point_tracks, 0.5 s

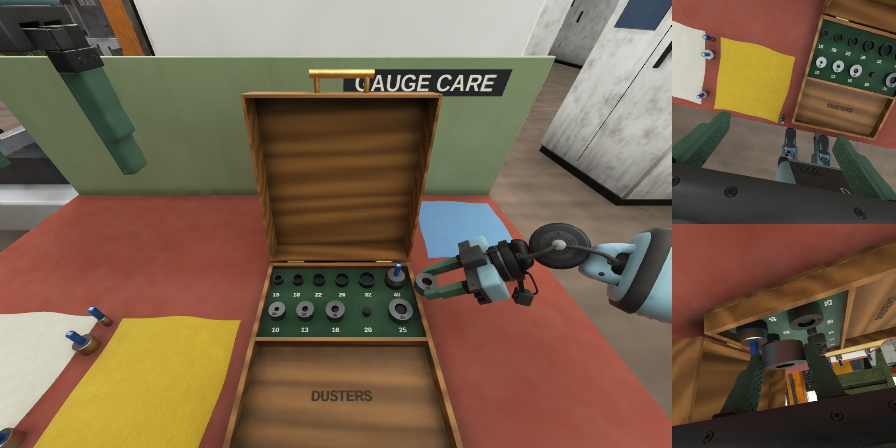R 190 118 500, -75 39 54, -19 65 -74, 43. L -231 -56 204, 0 75 66, 100 0 0, 110. Base. Head 0 41. Camera 517, 0 -75 -66
0: (494.6, 263.5, 0.435)
1: (428.1, 269.4, 0.523)
2: (431.1, 295.5, 0.476)
10: (-123.0, -66.8, 0.125)
11: (133.5, 155.1, 0.204)
12: (-24.2, 155.1, 0.205)
base: (0.000, 0.000, 0.000)
head: (0.003, 0.721)

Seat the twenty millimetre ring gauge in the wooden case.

0: (443.5, 277.1, 0.425)
1: (384.0, 282.6, 0.509)
2: (382.9, 306.0, 0.469)
10: (-121.0, -65.4, 0.126)
11: (134.0, 155.3, 0.205)
12: (-23.3, 155.2, 0.205)
